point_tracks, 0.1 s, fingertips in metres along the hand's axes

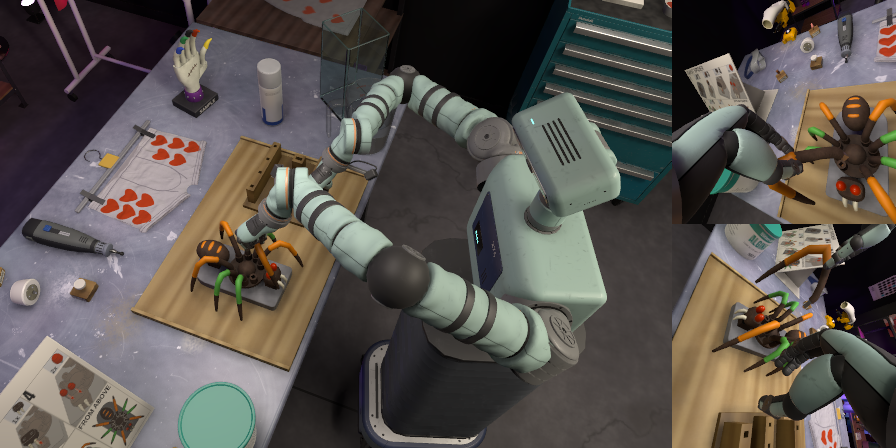R -53 -59 1237, -14 41 90, -80 49 -34, 36, tips 13 15 104, 20 64 106, 6 63 105. L -167 39 1086, 1 41 91, 88 -43 18, 2, tips 13 -29 105, 13 -50 106, 5 -37 54. Base. Camera 2173, 5 -55 -83
0: (318.3, 173.3, 1.128)
1: (322.2, 192.7, 1.246)
2: (303.2, 203.7, 1.227)
3 thumb: (0.013, 0.015, 0.104)
4 index: (0.020, 0.064, 0.106)
5 middle: (0.006, 0.063, 0.105)
10: (245.3, 218.1, 0.976)
11: (260.0, 239.4, 1.088)
12: (250.3, 244.1, 1.084)
13 thumb: (0.013, -0.029, 0.105)
14 index: (0.013, -0.050, 0.106)
15 middle: (0.005, -0.037, 0.054)
base: (0.000, 0.000, 0.000)

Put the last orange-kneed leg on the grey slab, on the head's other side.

5 middle: (0.006, 0.064, 0.105)
10: (246.0, 222.2, 1.023)
11: (258.1, 250.3, 1.127)
12: (250.0, 254.8, 1.121)
13 thumb: (0.014, -0.037, 0.103)
14 index: (0.014, -0.042, 0.103)
